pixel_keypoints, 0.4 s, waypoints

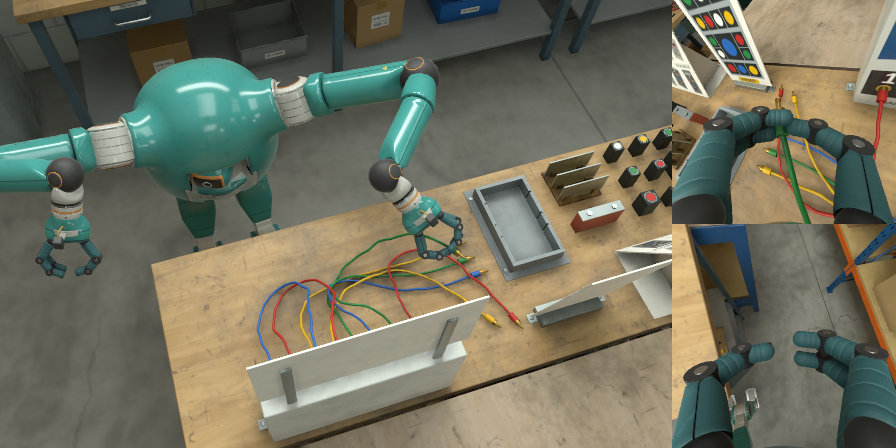R -575 110 1423, -13 89 43, -98 -5 -19, 18, tips 0 -18 129, 12 17 131, -12 17 130. L 259 60 1463, 66 70 28, -73 68 1, 1, tips 0 11 130, 12 0 127, -12 -15 132. Base. Camera 2390, 0 -50 -87

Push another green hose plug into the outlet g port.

R233501500247575500224574500t500500500i500500500m500500500 L554509468580578465585573464t500492495i500500500m500513493 B500500500
